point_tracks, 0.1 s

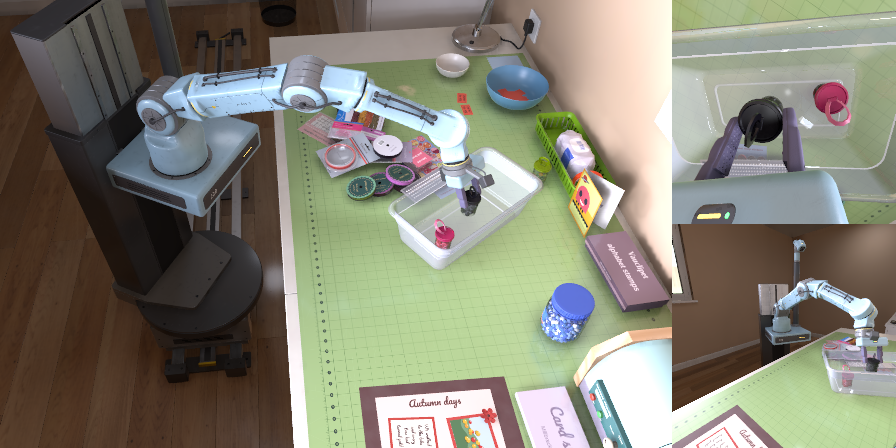R 307 -54 1418, 29 81 51, -67 55 -49, 47. Base. Camera 1141, 0 -67 -75
0: (454.4, 156.9, 1.357)
1: (471.6, 193.1, 1.435)
2: (455.9, 208.0, 1.402)
base: (0.000, 0.000, 0.000)

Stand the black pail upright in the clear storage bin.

0: (452.1, 168.2, 1.383)
1: (468.1, 204.1, 1.459)
2: (454.8, 217.0, 1.430)
